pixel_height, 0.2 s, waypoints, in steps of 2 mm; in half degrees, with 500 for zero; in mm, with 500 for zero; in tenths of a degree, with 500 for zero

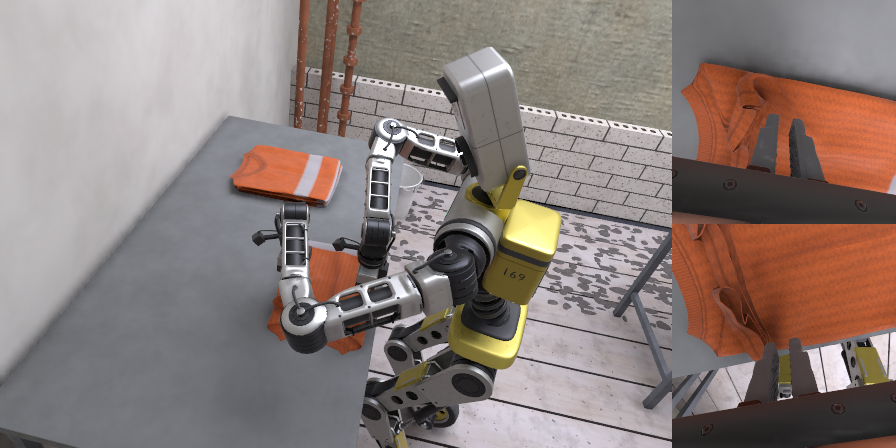R 161 899 822, 0 100 0, 21 0 98, 13. L -25 900 860, 0 100 0, 20 0 98, 13. Base. Camera 1778, 6 63 77, 99 -10 0

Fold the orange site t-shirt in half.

R363292440500500500500 L291276440 B500500500
